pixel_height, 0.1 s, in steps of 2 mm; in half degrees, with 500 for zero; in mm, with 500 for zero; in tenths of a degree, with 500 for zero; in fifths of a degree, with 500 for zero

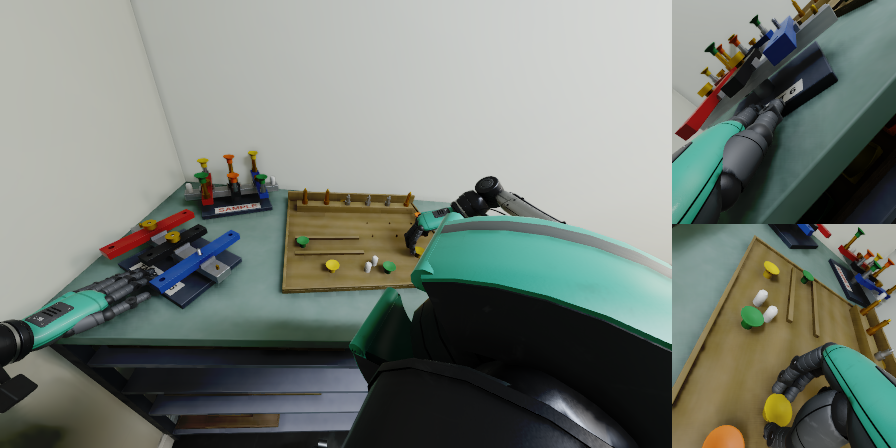R 288 403 474, -3 100 -1, -99 -2 11, 28, tips 15 25 125, 24 68 126, 6 68 126, -10 40 62, -21 39 56. L -383 473 247, 6 95 32, -26 32 -91, 29, tips 55 -104 74, 27 -143 97, 4 -154 101, -18 -145 97, -39 -120 88. Base. Head -55 31. Camera 1302, 7 58 81, 99 -11 0

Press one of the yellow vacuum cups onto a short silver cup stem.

R420248449500500500486t501510498i499494499m500494499r500500498l500501498 L120324413499500500497t500500500i500501502m500503503r500501501l499497496 B500500500
